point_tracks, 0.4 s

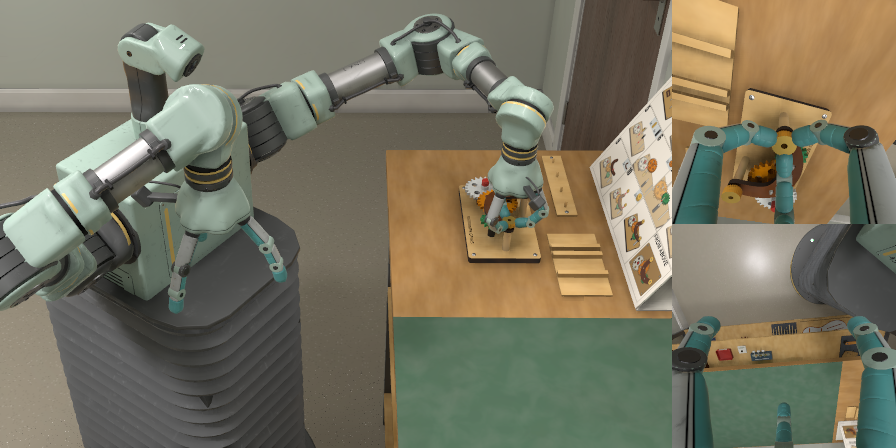R -156 60 1289, 1 78 63, 59 -51 63, 142, tips 0 -82 147, 71 41 147, -71 41 147. L 312 1 1745, 0 78 63, -71 44 -55, 19, tips 0 18 132, 14 -8 132, -15 -8 132. Base. Camera 1163, -1 -78 -63
0: (210.3, 196.1, 1.213)
1: (175.8, 301.7, 1.238)
2: (257.2, 236.4, 1.339)
3: (0.000, -0.082, 0.147)
4: (0.071, 0.041, 0.147)
5: (-0.071, 0.041, 0.147)
10: (515.6, 169.6, 1.670)
11: (501.4, 228.5, 1.734)
12: (514.5, 219.0, 1.755)
13: (0.000, 0.018, 0.132)
14: (0.014, -0.008, 0.132)
15: (-0.015, -0.008, 0.132)
base: (0.000, 0.000, 0.000)

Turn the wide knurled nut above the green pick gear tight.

0: (210.0, 196.3, 1.213)
1: (175.7, 302.0, 1.238)
2: (257.1, 236.5, 1.339)
10: (515.0, 169.9, 1.669)
11: (501.2, 223.4, 1.745)
12: (514.5, 224.5, 1.743)
13: (0.000, 0.014, 0.129)
14: (0.008, -0.003, 0.128)
15: (-0.008, -0.004, 0.127)
